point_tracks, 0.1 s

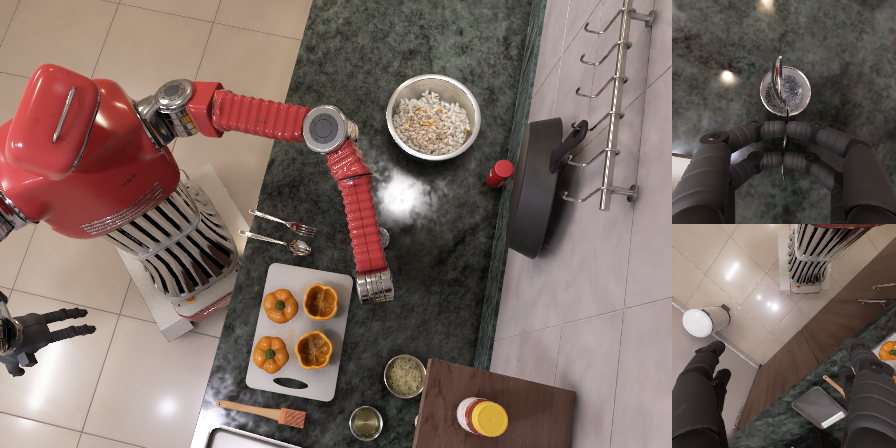R -542 224 1103, 0 26 97, 85 -52 14, 126, tips 18 -74 147, 18 74 147, -18 74 147, -18 -74 147. L 100 88 1408, 8 -15 99, 100 -3 -9, 0, tips 18 8 130, 18 -6 130, -18 -7 129, -18 7 130. Camera 1412, 0 -26 -97
0: (15.7, 336.9, 0.987)
1: (13.9, 362.3, 1.093)
2: (84.2, 320.5, 1.112)
3: (0.018, -0.074, 0.147)
4: (0.018, 0.074, 0.147)
5: (-0.018, 0.074, 0.147)
6: (-0.018, -0.074, 0.147)
10: (375.4, 270.9, 1.290)
11: (380.2, 259.3, 1.407)
12: (372.0, 259.5, 1.409)
13: (0.018, 0.008, 0.130)
14: (0.018, -0.006, 0.130)
15: (-0.018, -0.007, 0.129)
16: (-0.018, 0.007, 0.130)

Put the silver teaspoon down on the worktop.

0: (15.6, 336.9, 0.987)
1: (13.8, 362.2, 1.093)
2: (84.1, 320.5, 1.112)
10: (377.2, 266.9, 1.278)
11: (383.3, 258.1, 1.396)
12: (375.0, 258.2, 1.398)
13: (0.018, 0.007, 0.129)
14: (0.018, -0.002, 0.128)
15: (-0.018, -0.005, 0.128)
16: (-0.018, 0.003, 0.128)
